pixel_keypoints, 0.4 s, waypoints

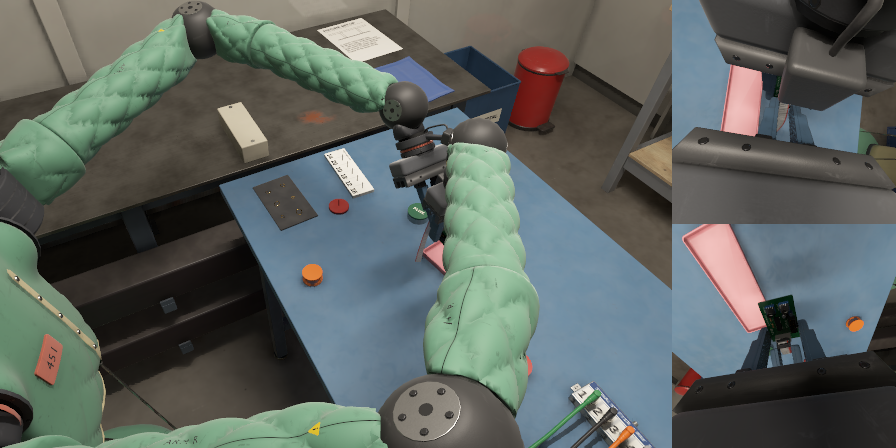R 201 10 943, -6 61 79, -87 36 -34, 39. L 191 -16 951, 34 93 15, -87 37 -34, 16. Camera 894, 0 -68 -73

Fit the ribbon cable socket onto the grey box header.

R624438494612500488603506502 L582404508598498512606491507
